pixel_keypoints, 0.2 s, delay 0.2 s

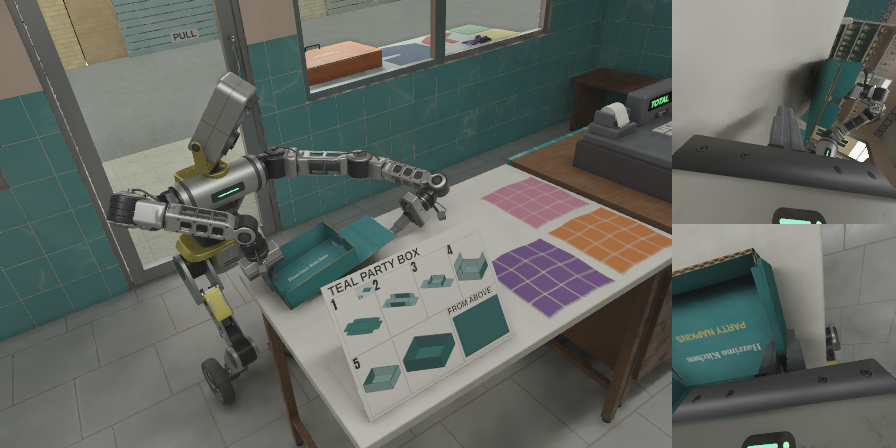R -174 170 1358, 27 75 60, -81 52 -28, 8. L 179 24 1515, -71 70 -9, -49 -58 -65, 0. Base. Camera 1732, -10 -84 -54

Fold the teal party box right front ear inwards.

R422543500441586499434592501 L576474494 B500500500
